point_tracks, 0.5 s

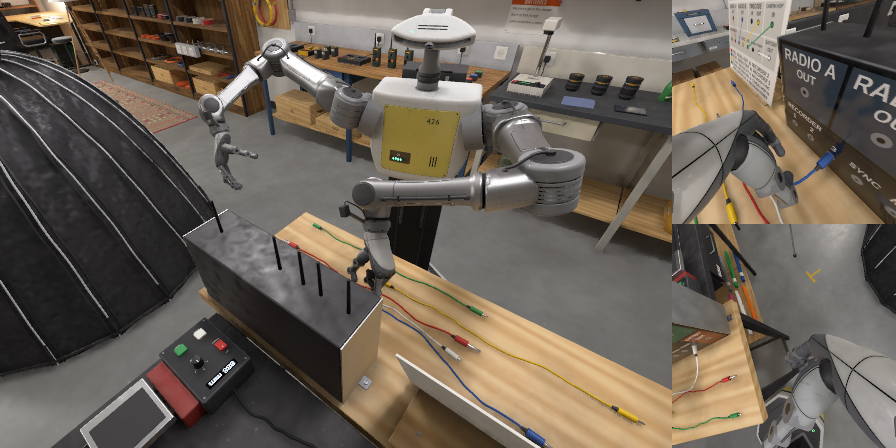R -306 -177 1091, 83 56 2, -55 79 27, 104, tips 9 -10 133, 25 112 135, 7 113 135, -11 113 131. L 54 156 794, -43 74 51, -53 -67 52, 13, tips 16 -30 122, 18 -71 123, 7 -47 80, -11 -43 71. Base. Camera 1576, -3 -77 -64
0: (214.1, 149.9, 1.089)
1: (252.6, 154.6, 1.074)
2: (235.2, 185.4, 1.108)
3: (0.009, -0.010, 0.133)
4: (0.025, 0.112, 0.135)
5: (0.007, 0.113, 0.135)
6: (-0.011, 0.113, 0.131)
10: (382.1, 252.5, 0.733)
11: (353.4, 281.4, 0.803)
12: (361.1, 291.9, 0.786)
13: (0.016, -0.030, 0.122)
14: (0.018, -0.071, 0.123)
15: (0.007, -0.047, 0.080)
16: (-0.011, -0.043, 0.071)
base: (0.000, 0.000, 0.000)

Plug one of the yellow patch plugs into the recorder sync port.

0: (214.1, 149.9, 1.089)
1: (252.6, 154.6, 1.074)
2: (235.3, 185.3, 1.108)
10: (398.8, 248.7, 0.730)
11: (370.2, 273.4, 0.813)
12: (374.0, 284.7, 0.791)
13: (0.016, -0.029, 0.122)
